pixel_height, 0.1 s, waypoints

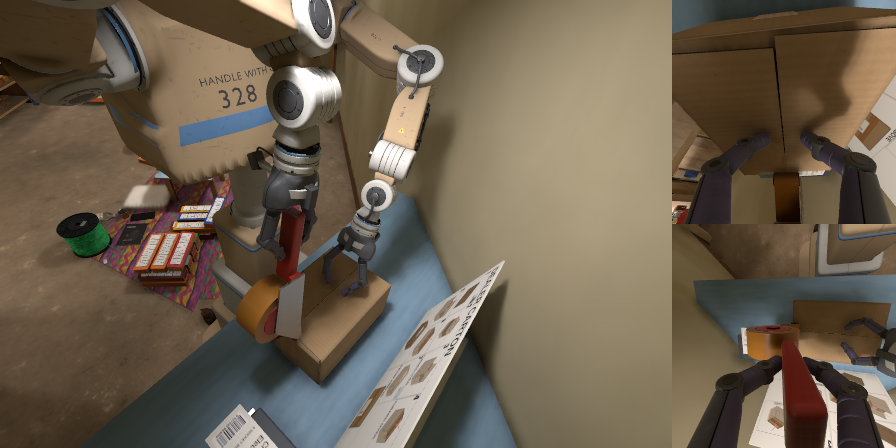R -57 373 314, -13 98 -15, 65 20 74, 15, tips 0 -7 145, 0 24 145. L 44 597 406, -31 88 -36, 74 -1 -67, 33, tips 0 27 145, 0 -23 145. Base. Camera 741, 5 70 71, 100 -7 0

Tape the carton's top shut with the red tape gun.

R300238369499499501485t500527483i500466485 L336284138502500499520t500508502i500487502 B500500500
